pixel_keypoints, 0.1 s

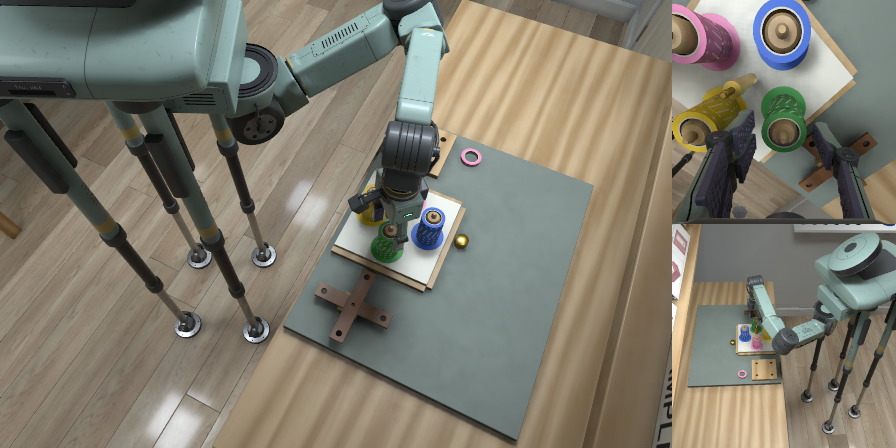R 103 8 949, 0 48 88, 31 83 -46, 58. Base. Camera 1819, 0 -48 -88

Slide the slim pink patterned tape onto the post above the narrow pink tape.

R562450492 B500500500
